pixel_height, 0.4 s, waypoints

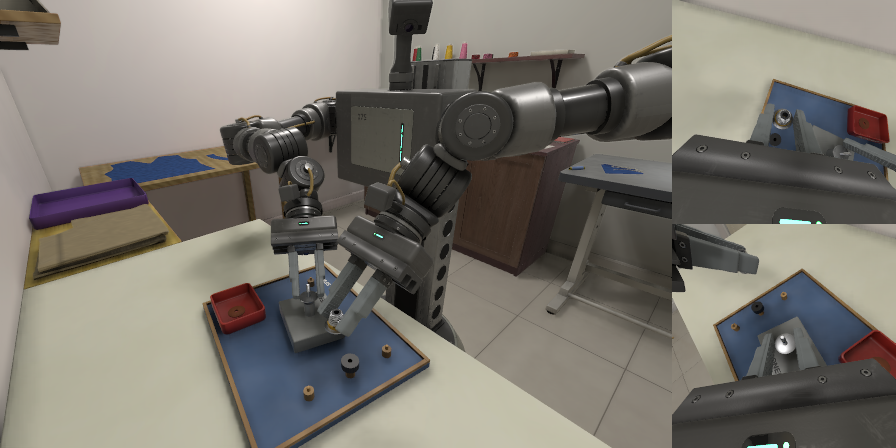R -52 307 415, 9 62 -78, -99 0 -11, 28. L -5 264 303, -60 66 -45, -59 0 80, 28. Camera 388, -1 42 91, 100 3 0

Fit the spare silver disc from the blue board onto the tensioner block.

R308293074500500500492 L337315124500500500494
